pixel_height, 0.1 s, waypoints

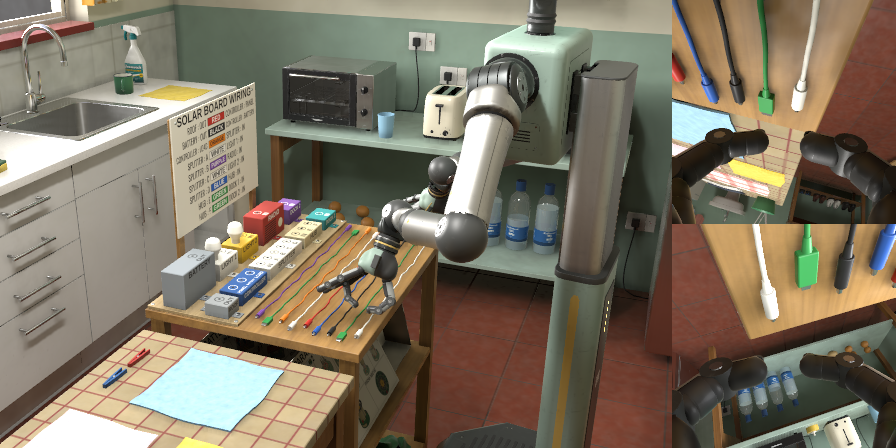R 283 887 2203, -3 86 51, -89 -25 37, 20, tips 0 -20 129, 23 103 129, 0 18 131, -23 103 129. L 63 889 1672, -36 85 -38, 90 22 -38, 20, tips 0 20 129, 23 -103 129, 0 -18 131, -23 -103 129. Base. Camera 947, 0 37 93, 100 -1 0

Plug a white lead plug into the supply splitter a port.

R435229040502502494499t500500500i500499500m500499499r500499500 L365318035498500498500t500500500i500501500m500499500r500501500 B500500500
